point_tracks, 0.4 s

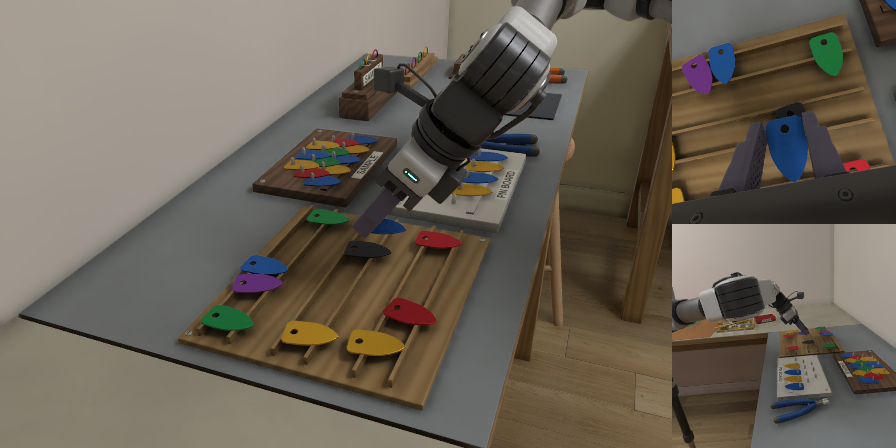R 42 -9 726, -51 60 62, 41 -47 78, 34. Camera 1230, -4 -86 -50
0: (435.1, 143.7, 0.652)
1: (362.7, 225.9, 0.705)
2: (379.7, 204.1, 0.747)

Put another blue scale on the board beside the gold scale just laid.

0: (488.1, 112.3, 0.716)
1: (421.2, 191.5, 0.771)
2: (432.6, 174.4, 0.810)
